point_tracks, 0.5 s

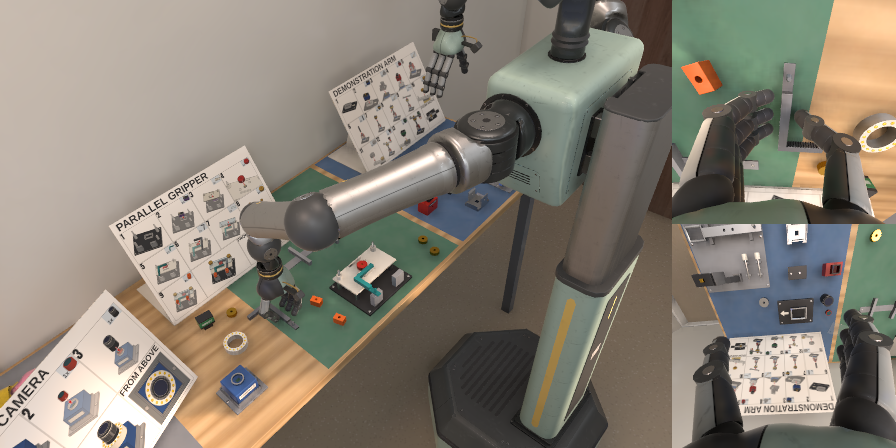R 315 -405 1528, 9 74 67, -70 53 -49, 126, tips 0 -75 145, 23 74 147, 0 74 147, -23 74 147. L -137 220 1381, 10 74 66, -69 53 -49, 24, tips 0 22 145, 23 -20 147, 0 -20 147, -23 -20 147. Base. Camera 1098, -9 -74 -67
0: (450.1, 36.4, 1.447)
1: (463.3, 67.6, 1.563)
2: (432.2, 88.6, 1.492)
3: (0.000, -0.075, 0.145)
4: (0.023, 0.074, 0.147)
5: (0.000, 0.074, 0.147)
6: (-0.023, 0.074, 0.147)
10: (272.2, 278.2, 1.301)
11: (274.2, 315.6, 1.370)
12: (287.1, 305.0, 1.391)
13: (0.000, 0.022, 0.145)
14: (0.023, -0.020, 0.147)
15: (0.000, -0.020, 0.147)
16: (-0.023, -0.020, 0.147)
base: (0.000, 0.000, 0.000)

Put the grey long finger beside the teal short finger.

0: (450.4, 36.3, 1.447)
1: (463.6, 67.5, 1.563)
2: (432.4, 88.6, 1.492)
10: (272.9, 280.4, 1.304)
11: (275.5, 316.9, 1.374)
12: (286.9, 307.5, 1.393)
13: (0.000, 0.018, 0.145)
14: (0.023, -0.016, 0.147)
15: (0.000, -0.017, 0.147)
16: (-0.023, -0.016, 0.147)
